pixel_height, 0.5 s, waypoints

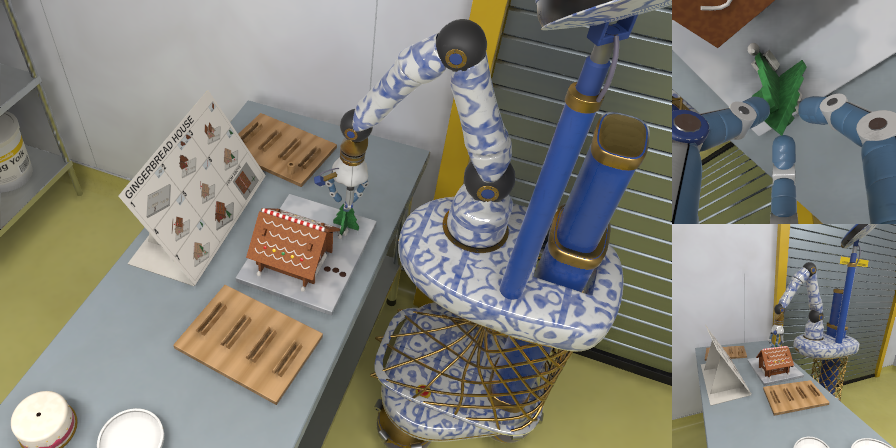R 57 1198 1155, -5 100 2, -5 -2 100, 25, tips 0 -20 147, 18 10 147, -18 10 146. Base. Camera 1313, 2 74 67, 100 -3 0

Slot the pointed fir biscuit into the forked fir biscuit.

R354183182499500499527t500483500i514509500m486509500 B500500500
